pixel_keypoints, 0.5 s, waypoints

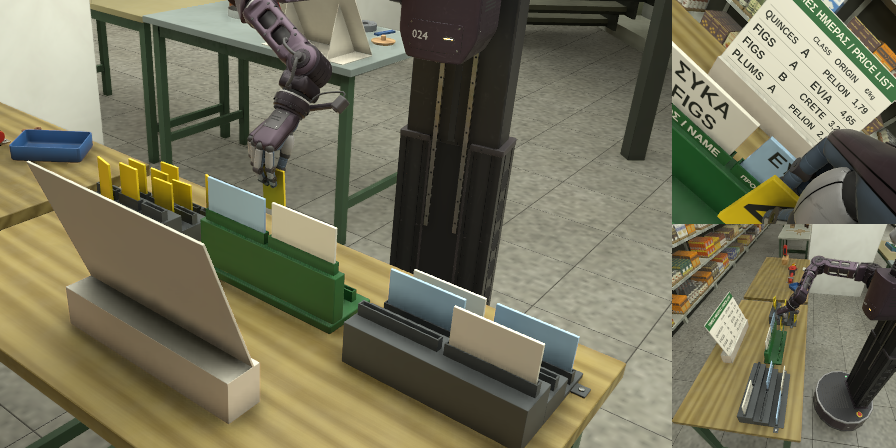R -106 -77 1320, -7 90 44, -60 32 -73, 1, tips 12 32 105, 17 46 106, 3 46 106, -9 34 55, -18 33 50. Base. Camera 731, 4 -89 -46

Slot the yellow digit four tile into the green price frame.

R505396461502495460496499463t501510497i500494498m501497498r500500500l500500500
